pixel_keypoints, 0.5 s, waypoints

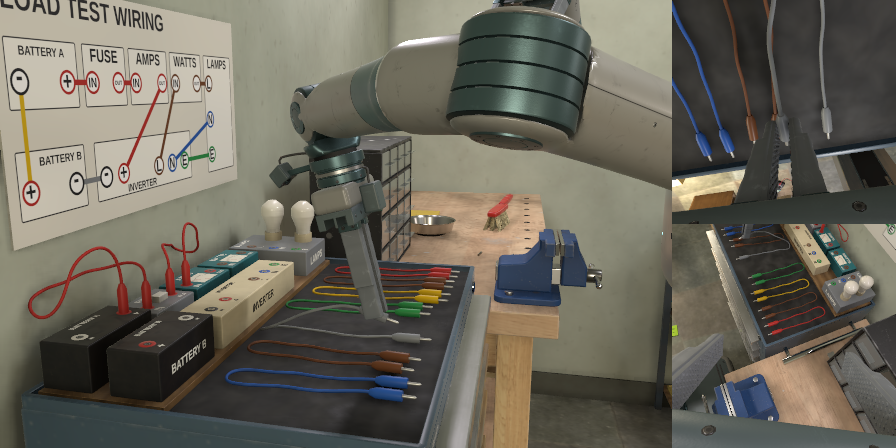R 347 -358 1323, -45 84 -29, -69 -13 71, 128. L 50 107 861, 25 96 11, 30 -19 94, 11. Base. Camera 344, -1 -98 -20

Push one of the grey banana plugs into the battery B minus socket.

R694164500705228500640234500 L491446432460568460452575472 B500500500
